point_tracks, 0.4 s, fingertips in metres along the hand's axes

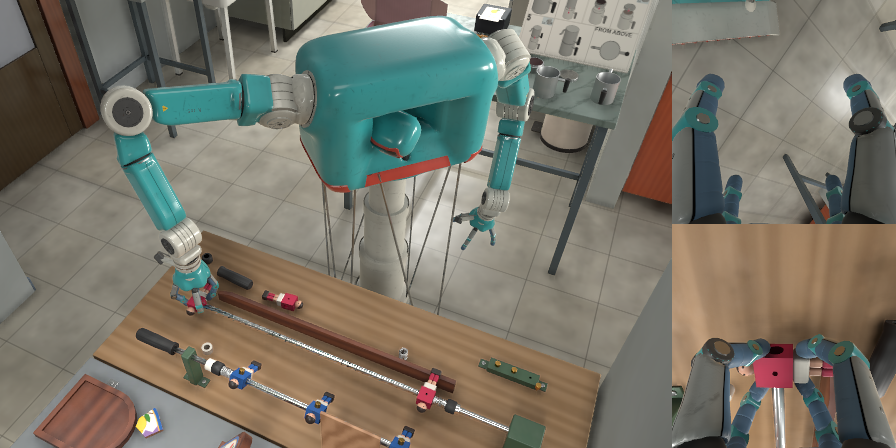R -333 181 1473, 2 71 70, 95 -23 21, 36, tips 0 -26 122, 24 0 122, 0 23 122, -29 0 122. L 457 24 2022, -11 45 89, -83 -53 17, 126, tips 0 73 123, 73 0 123, 0 -73 123, -73 0 123. Base. Camera 2032, -1 -71 -70
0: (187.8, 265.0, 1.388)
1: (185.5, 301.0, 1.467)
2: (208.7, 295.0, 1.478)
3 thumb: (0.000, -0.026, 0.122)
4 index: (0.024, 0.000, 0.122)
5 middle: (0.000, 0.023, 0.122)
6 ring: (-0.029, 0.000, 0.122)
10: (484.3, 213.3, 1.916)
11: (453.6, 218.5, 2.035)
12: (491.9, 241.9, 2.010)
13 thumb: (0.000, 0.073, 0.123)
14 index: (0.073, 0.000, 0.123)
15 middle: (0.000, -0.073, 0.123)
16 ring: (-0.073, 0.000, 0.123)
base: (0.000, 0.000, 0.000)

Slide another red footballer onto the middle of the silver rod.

0: (212.3, 274.8, 1.367)
1: (211.8, 310.0, 1.446)
2: (229.0, 305.5, 1.455)
3 thumb: (0.000, -0.005, 0.112)
4 index: (-0.006, 0.002, 0.105)
5 middle: (0.003, -0.009, 0.102)
6 ring: (0.001, 0.002, 0.107)
